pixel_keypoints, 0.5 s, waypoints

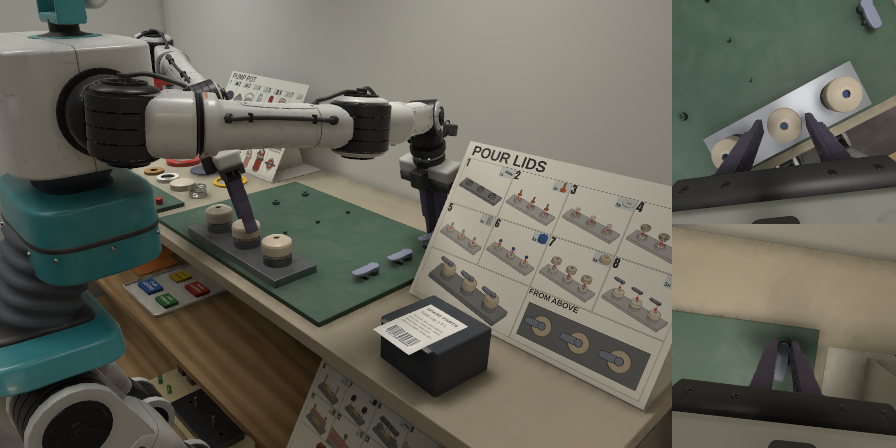R 216 12 1204, 19 83 52, 64 29 -71, 21. L -185 -9 1171, 24 86 45, 36 36 -86, 70. Base. Camera 528, -1 -92 -39

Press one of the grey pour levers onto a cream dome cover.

R547420471556495464562503464 L396358551415447548406429545 B500500500
